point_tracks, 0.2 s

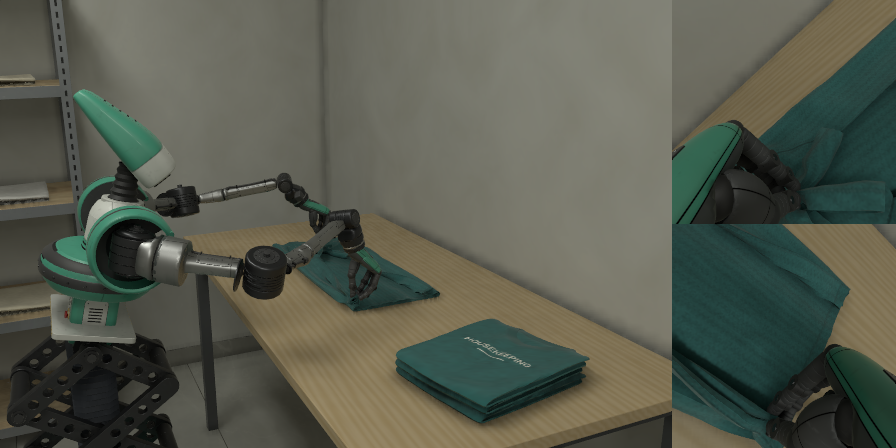R 58 189 1872, -26 95 14, 89 18 43, 0, tips 16 36 124, 21 52 126, 7 51 125, -13 47 121, -28 49 109. L -47 40 2298, 8 96 28, -95 16 -27, 0, tips 15 -40 125, 21 -52 126, 5 -49 126, -12 -47 121, -27 -49 110. Base. Camera 707, -2 -97 -26
0: (368.1, 250.6, 1.855)
1: (352.9, 291.9, 1.868)
2: (359.4, 292.9, 1.876)
3: (0.016, 0.036, 0.124)
4: (0.021, 0.052, 0.126)
5: (0.007, 0.051, 0.125)
6: (-0.013, 0.047, 0.121)
7: (-0.028, 0.049, 0.109)
10: (317.8, 200.3, 2.264)
11: (318.1, 235.5, 2.295)
12: (323.8, 234.6, 2.300)
13: (0.015, -0.040, 0.125)
14: (0.021, -0.052, 0.126)
15: (0.005, -0.049, 0.126)
16: (-0.012, -0.047, 0.121)
17: (-0.027, -0.049, 0.110)
base: (0.000, 0.000, 0.000)

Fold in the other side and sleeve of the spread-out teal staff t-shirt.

0: (369.7, 251.4, 1.858)
1: (354.2, 292.5, 1.870)
2: (360.6, 293.6, 1.879)
3: (0.021, 0.076, 0.102)
4: (0.019, 0.027, 0.113)
5: (0.005, 0.039, 0.119)
7: (-0.028, 0.048, 0.109)
10: (321.9, 203.3, 2.273)
11: (322.3, 238.2, 2.304)
12: (328.0, 237.3, 2.309)
13: (0.021, -0.080, 0.101)
14: (0.019, -0.028, 0.114)
15: (0.005, -0.035, 0.119)
